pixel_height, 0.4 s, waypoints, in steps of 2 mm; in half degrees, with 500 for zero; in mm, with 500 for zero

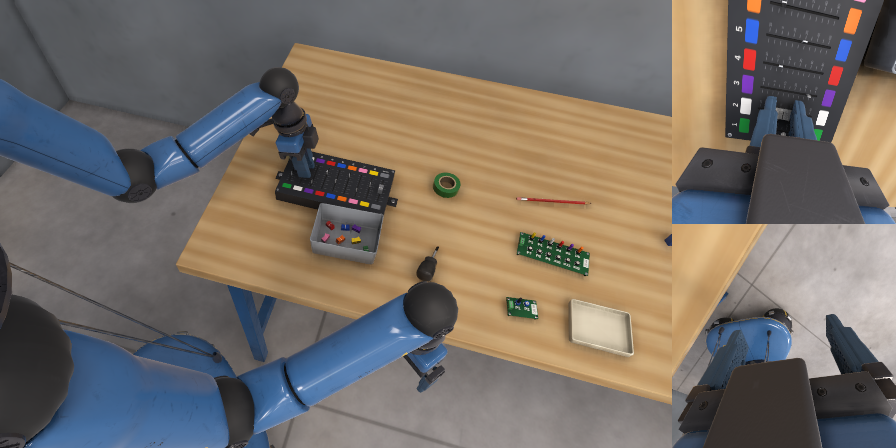R 149 817 261, 0 100 0, 59 0 -81, 94. L -45 813 702, 21 98 -6, -27 0 -96, 19. Camera 1660, 2 83 56, 100 -3 0

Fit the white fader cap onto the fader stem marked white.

R405358422500500500500 L305166424501500501481
